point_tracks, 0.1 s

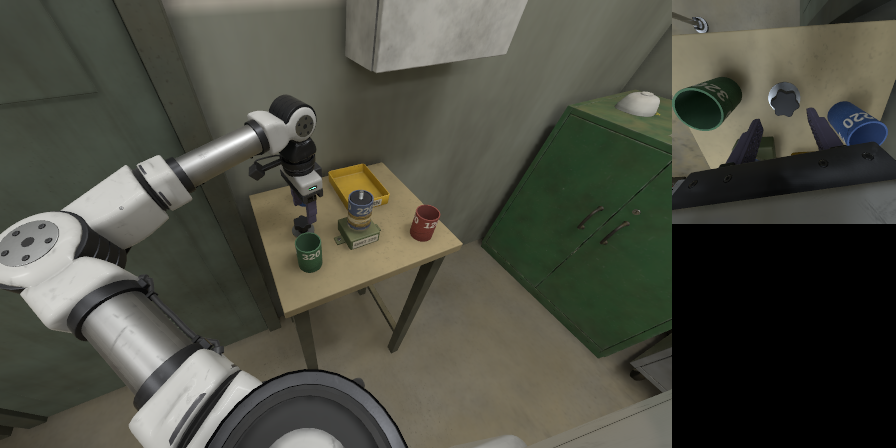R -75 -35 618, 0 66 75, -54 -63 56, 62. Camera 498, 0 -69 -72
0: (298.1, 166.8, 0.528)
1: (311.9, 218.8, 0.595)
2: (295.8, 198.4, 0.640)

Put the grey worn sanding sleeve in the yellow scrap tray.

0: (308.7, 156.8, 0.498)
1: (315.2, 215.2, 0.565)
2: (310.6, 184.1, 0.623)
